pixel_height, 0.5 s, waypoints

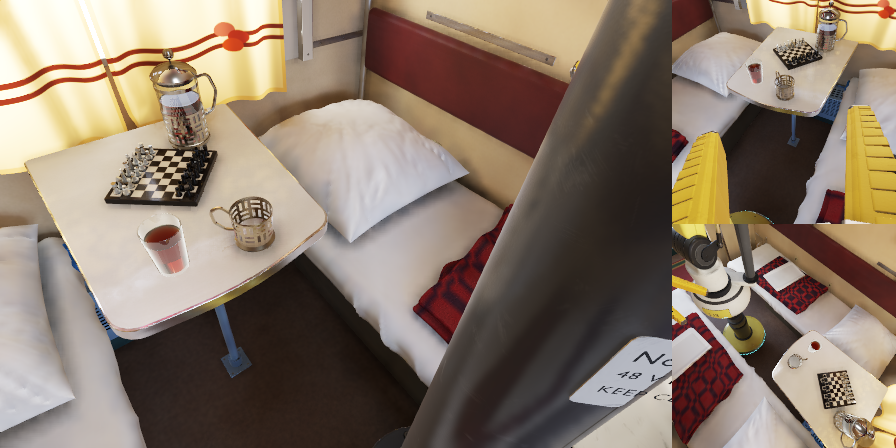R 241 187 355, -76 54 35, 34 -12 93, 111. Camera 558, 2 70 72, 100 -3 0

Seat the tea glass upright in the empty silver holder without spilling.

R543121360497492499500
